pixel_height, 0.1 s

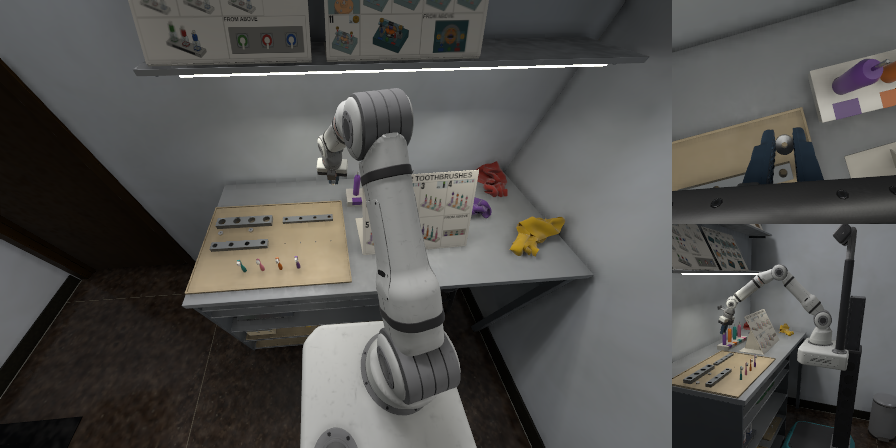R -10 600 722, 3 94 34, 99 0 -10, 17. Base. Camera 759, 0 77 63, 100 0 0

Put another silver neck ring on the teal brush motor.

R345175171500509499483
